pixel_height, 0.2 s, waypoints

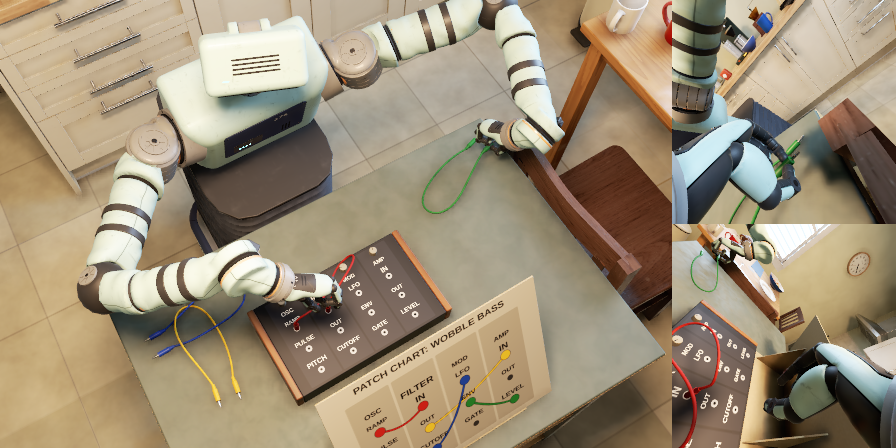R -41 1215 447, 21 96 -17, 97 -20 11, 12, tips 13 22 104, 12 57 105, 5 36 63. L 304 1379 870, -2 100 -2, 72 1 -69, 0, tips 15 -29 90, 16 -46 92, 6 -38 53. Base. Camera 1414, -2 89 45, 100 2 0

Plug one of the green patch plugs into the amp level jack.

R344277230507514500499t500500500i500500500m500500500 L475154089483504525499t501494498i501506497m500501501 B500499500
